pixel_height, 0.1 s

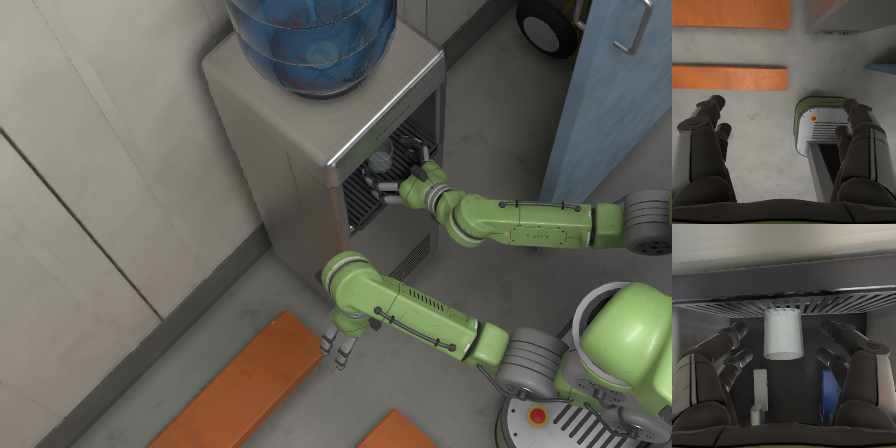R -38 1743 838, -59 43 68, -76 0 -65, 80, tips 18 -48 147, 18 48 147, -18 48 147, -18 -48 147. L -91 1693 492, 0 100 0, 69 0 73, 126, tips 18 74 147, 18 -74 147, -18 -74 147, -18 74 147. Camera 1813, -7 92 38, 100 8 0

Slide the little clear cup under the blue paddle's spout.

R381156067501500501493t500506500i500495500m500495500r500505500 L361326120500500500500
